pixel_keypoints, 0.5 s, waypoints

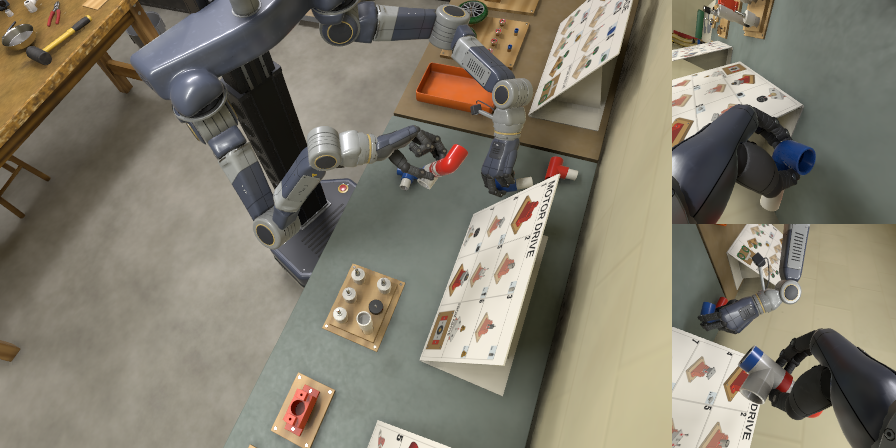R 206 -120 912, 81 58 8, 56 -81 17, 27, tips 15 27 124, 24 70 125, 7 68 125, -10 43 56, -22 41 51. L 435 -101 1128, 53 58 62, 65 -75 15, 26, tips 15 -24 124, 23 -65 126, 6 -64 125, -10 -42 56, -22 -42 51. Base. Camera 1072, -16 -47 -87

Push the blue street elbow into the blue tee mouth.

R551363499592423501600404498t503531488i498485496m498484493r500500500l500500500 L589377541625418493615430507t503467489i497519493m500514494r500499499l500500500 B500500500
